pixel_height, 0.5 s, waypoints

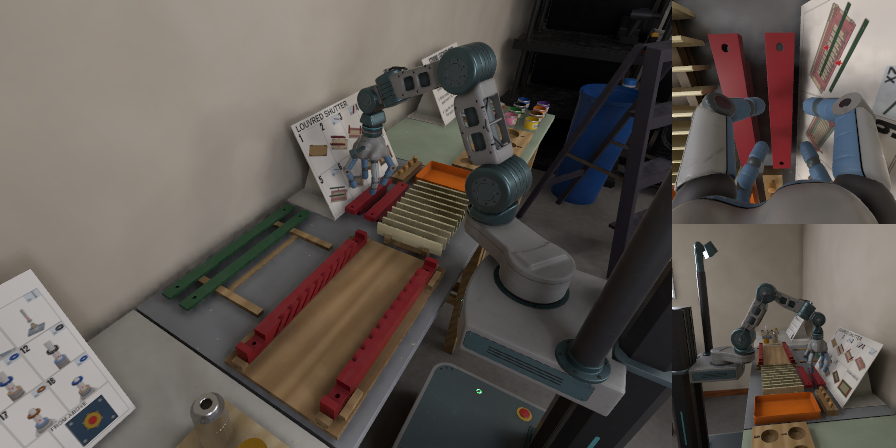R 106 624 1078, 0 100 0, -18 0 98, 73, tips 0 -46 158, 46 0 158, 0 46 157, -46 0 157. Base. Camera 696, 0 59 81, 100 -1 0

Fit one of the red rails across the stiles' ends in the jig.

R366189041500500500501t500500500i500500500m500500500r499500500 B500500500
